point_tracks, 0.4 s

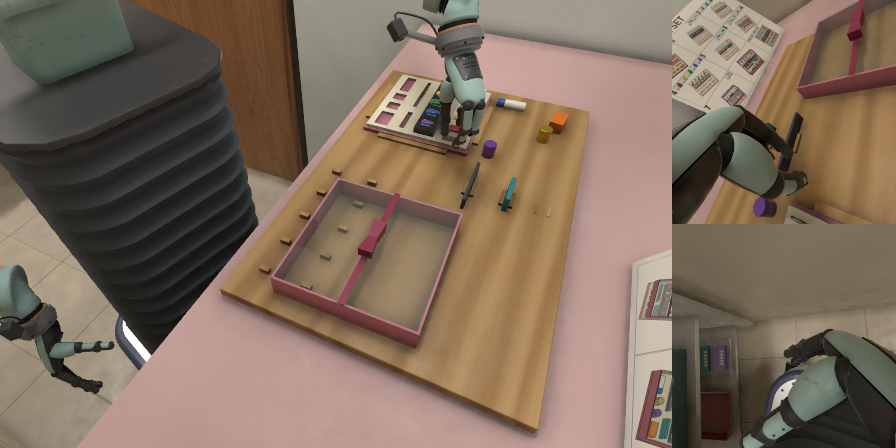R -410 250 738, 89 33 31, -42 85 33, 81, tips 13 -10 103, 18 89 104, 3 90 105. L 172 -132 630, -5 70 71, -38 -67 63, 10, tips 13 -23 104, 13 -54 105, 6 -37 62. Base. Camera 1255, -2 -67 -74
0: (22.8, 350.0, 0.701)
1: (107.1, 344.4, 0.721)
2: (93.1, 386.8, 0.754)
3: (0.013, -0.010, 0.103)
4: (0.018, 0.089, 0.104)
5: (0.003, 0.090, 0.105)
10: (473.8, 55.6, 0.544)
11: (445.2, 129.3, 0.640)
12: (456.5, 140.3, 0.620)
13: (0.013, -0.023, 0.104)
14: (0.013, -0.054, 0.105)
15: (0.006, -0.037, 0.062)
base: (0.000, 0.000, 0.000)

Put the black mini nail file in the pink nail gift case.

0: (22.9, 350.0, 0.700)
1: (107.2, 344.5, 0.721)
2: (93.2, 386.9, 0.754)
10: (481.3, 63.8, 0.529)
11: (453.3, 139.6, 0.622)
12: (467.4, 147.8, 0.608)
13: (0.013, -0.025, 0.105)
15: (0.005, -0.037, 0.063)
